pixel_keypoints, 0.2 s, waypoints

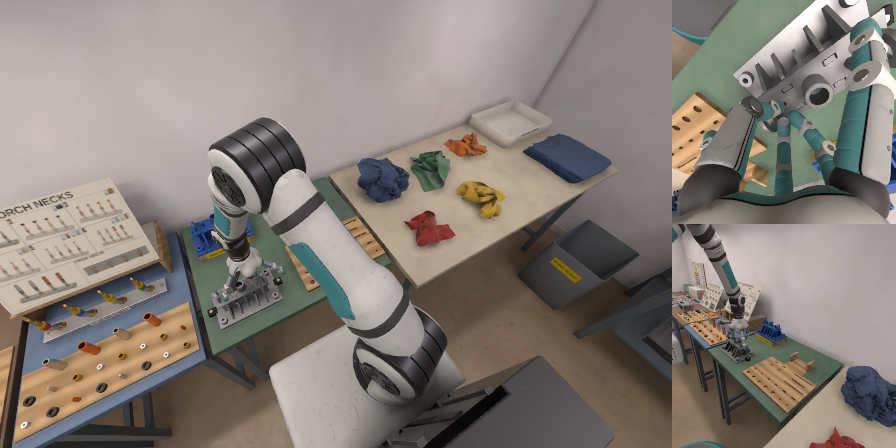R -279 179 909, 0 62 78, -49 -68 54, 9, tips 0 -13 147, 98 -32 141, 7 10 147, -8 10 147, -98 -32 141. Base. Camera 1733, 0 -62 -79

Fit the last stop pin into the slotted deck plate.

R408551500418582503416575497t500505497i500500500m497496498r502496498l501500501 B500500500
